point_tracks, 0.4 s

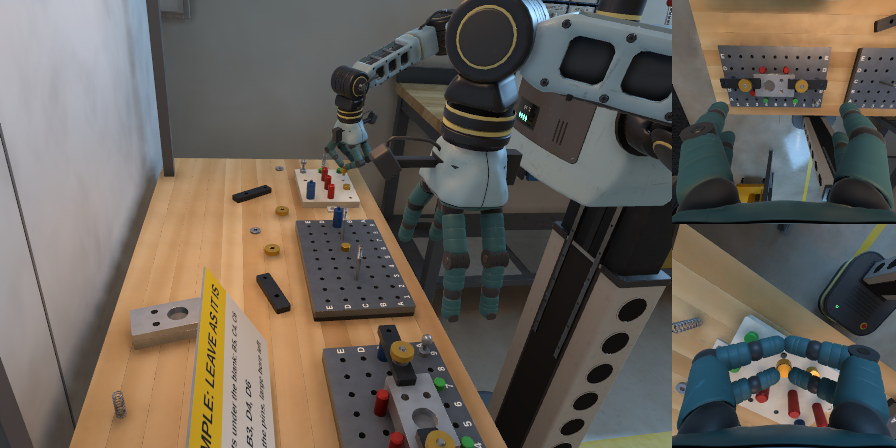R 34 -141 1198, 1 81 58, 69 41 -59, 0, tips 19 -6 109, 19 7 109, -19 12 109, -19 -12 109. L 110 41 482, -8 86 50, -18 -50 84, 112, tips 19 66 131, 19 -66 131, -19 -66 131, -19 66 131. Base. Camera 516, 9 -86 -50
0: (348.9, 123.3, 1.129)
1: (345.8, 166.3, 1.204)
2: (351.4, 169.0, 1.192)
3: (0.019, -0.006, 0.109)
4: (0.019, 0.007, 0.109)
5: (-0.019, 0.012, 0.109)
6: (-0.019, -0.012, 0.109)
10: (468.7, 152.6, 0.422)
11: (420.6, 229.5, 0.538)
12: (469.6, 304.6, 0.427)
13: (0.019, 0.066, 0.131)
14: (0.019, -0.066, 0.131)
15: (-0.019, -0.066, 0.131)
16: (-0.019, 0.066, 0.131)
base: (0.000, 0.000, 0.000)

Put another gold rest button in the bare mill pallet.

0: (348.9, 121.3, 1.125)
1: (345.9, 164.5, 1.201)
2: (351.6, 167.2, 1.189)
3: (0.019, -0.005, 0.108)
4: (0.019, 0.005, 0.108)
5: (-0.019, 0.010, 0.108)
6: (-0.019, -0.009, 0.108)
10: (468.6, 152.6, 0.423)
11: (420.5, 229.5, 0.538)
12: (469.4, 304.6, 0.427)
